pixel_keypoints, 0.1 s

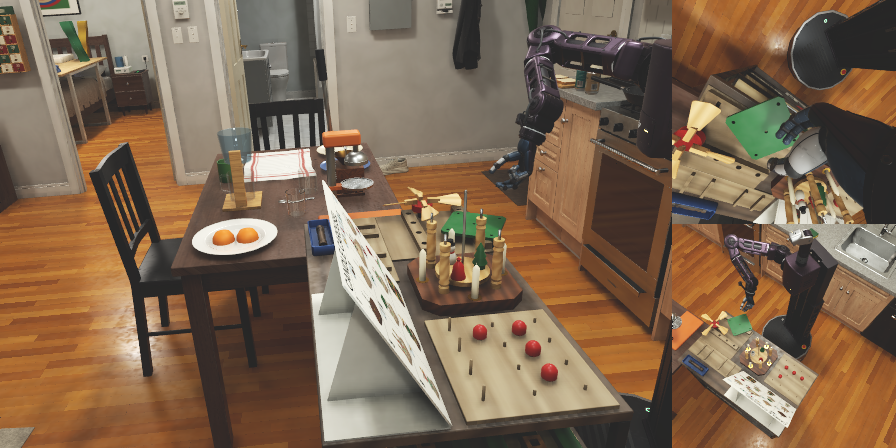R 411 -119 1366, -86 49 15, 51 84 21, 27, tips 12 19 105, 20 59 105, 5 59 105, -8 33 55, -18 33 50. Base. Camera 617, -5 -91 -40

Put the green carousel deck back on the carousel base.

R698396536657417511664444519t500500500i500500500m500501500r500500500l500500500 B500500500
